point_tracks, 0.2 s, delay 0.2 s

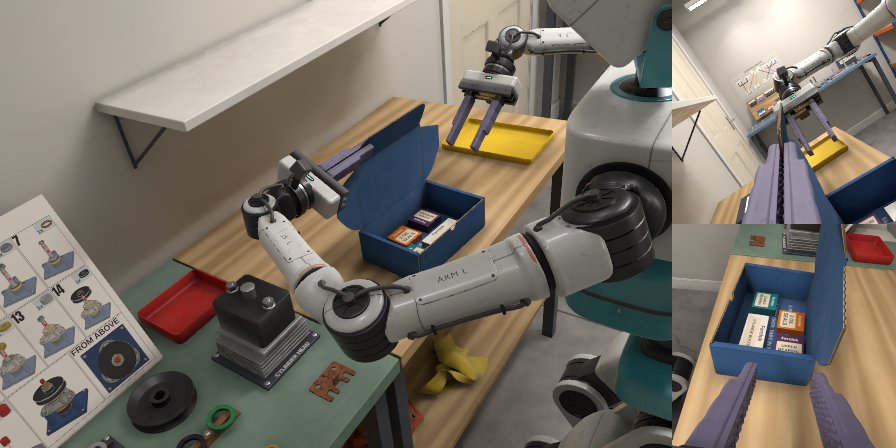R 285 -183 1303, -45 89 -11, -72 -29 63, 52. L 54 -140 1104, 68 -50 54, 72 60 -35, 2. Base. Camera 761, -15 -82 -56
0: (485.1, 94.6, 1.316)
1: (476.5, 144.3, 1.281)
2: (448.9, 137.8, 1.326)
10: (319.4, 177.9, 1.039)
11: (367.6, 152.3, 1.100)
12: (359.1, 145.8, 1.108)
base: (0.000, 0.000, 0.000)

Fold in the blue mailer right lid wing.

0: (453.3, 90.3, 1.377)
1: (440.5, 131.6, 1.323)
2: (415.0, 125.6, 1.368)
10: (329.8, 191.3, 1.037)
11: (375.2, 166.9, 1.106)
12: (371.0, 157.3, 1.100)
